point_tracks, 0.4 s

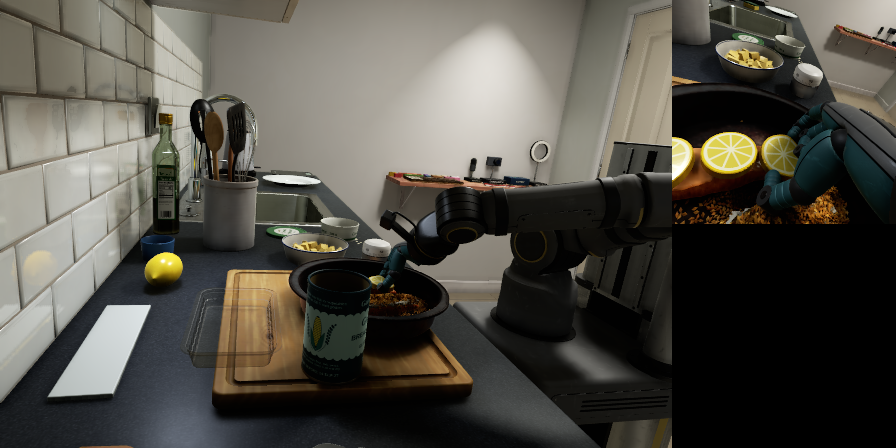R 74 106 741, -54 79 28, 16 -23 96, 27, tips 13 13 90, 13 67 91, 5 37 61. Base. Camera 314, 9 -97 -24
0: (419.4, 229.5, 0.708)
1: (376.9, 289.2, 0.718)
2: (378.6, 279.4, 0.763)
3: (0.013, 0.013, 0.090)
4: (0.013, 0.067, 0.091)
5: (0.005, 0.037, 0.061)
base: (0.000, 0.000, 0.000)

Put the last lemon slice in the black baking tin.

0: (419.2, 231.9, 0.708)
1: (376.9, 291.5, 0.719)
2: (378.6, 281.7, 0.764)
4: (0.013, 0.066, 0.091)
